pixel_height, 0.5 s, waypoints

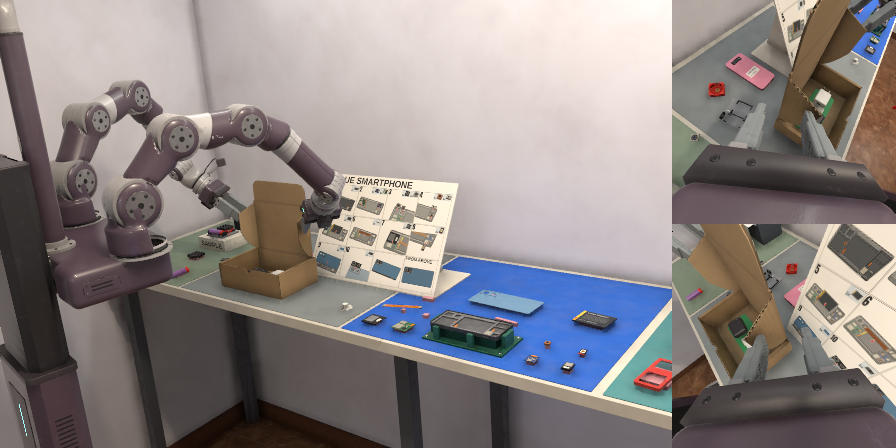R -110 543 1869, -25 64 72, 95 1 32, 47. L -333 536 2053, 74 64 -18, -23 -1 -97, 50. Base. Camera 716, -3 28 96, 100 10 0

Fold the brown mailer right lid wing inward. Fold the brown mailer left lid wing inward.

R310223174500458500504 L245212180499544499505 B500500500
